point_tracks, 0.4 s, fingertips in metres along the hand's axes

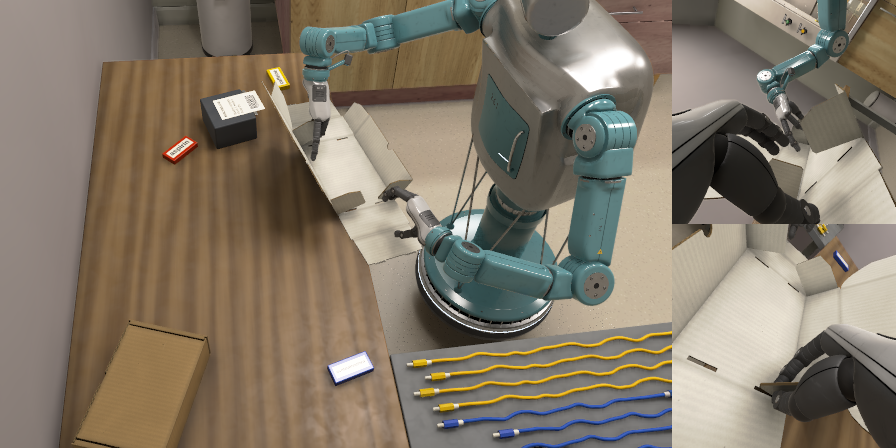R -52 -239 1595, -19 52 83, 12 86 -50, 36, tips 12 47 122, 19 57 121, -1 138 116. L 134 -19 1423, -56 6 83, 25 96 10, 69, tips 15 -5 125, 22 -89 125, 4 -90 125. Base. Camera 1940, 6 -62 -79
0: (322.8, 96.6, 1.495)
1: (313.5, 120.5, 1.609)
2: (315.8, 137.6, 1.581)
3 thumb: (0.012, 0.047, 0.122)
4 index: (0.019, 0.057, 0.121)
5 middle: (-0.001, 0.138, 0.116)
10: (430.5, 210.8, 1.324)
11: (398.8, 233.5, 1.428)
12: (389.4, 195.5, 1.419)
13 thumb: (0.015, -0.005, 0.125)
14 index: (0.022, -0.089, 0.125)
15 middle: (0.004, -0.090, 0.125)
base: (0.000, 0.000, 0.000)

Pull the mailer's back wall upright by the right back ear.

0: (323.3, 97.5, 1.496)
1: (314.5, 123.1, 1.607)
2: (316.1, 135.6, 1.587)
3 thumb: (0.021, 0.068, 0.111)
4 index: (0.020, 0.039, 0.112)
5 middle: (-0.001, 0.137, 0.115)
10: (430.9, 210.8, 1.325)
11: (399.1, 233.6, 1.428)
12: (389.8, 195.5, 1.419)
13 thumb: (0.015, -0.006, 0.125)
